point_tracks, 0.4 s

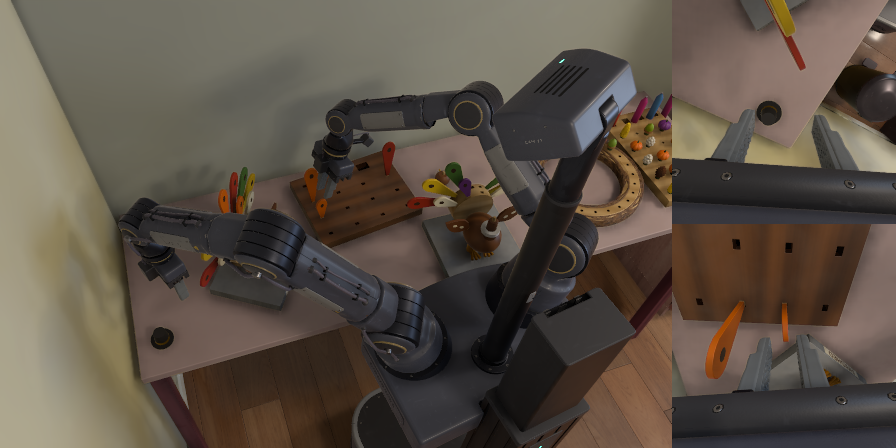R -28 -88 1565, -21 70 69, 55 67 -51, 24. L -343 129 1317, 5 60 80, 66 58 -48, 56. Base. Camera 1318, 0 -61 -79
0: (333.8, 151.6, 1.482)
1: (319.2, 182.8, 1.576)
2: (328.4, 193.8, 1.554)
10: (158.3, 251.9, 1.221)
11: (183.6, 294.7, 1.299)
12: (164.7, 272.3, 1.335)
base: (0.000, 0.000, 0.000)

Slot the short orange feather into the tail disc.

0: (333.7, 151.6, 1.482)
1: (319.2, 182.8, 1.576)
2: (328.4, 193.8, 1.554)
10: (140.7, 283.5, 1.269)
11: (165.0, 322.9, 1.348)
12: (145.6, 301.4, 1.381)
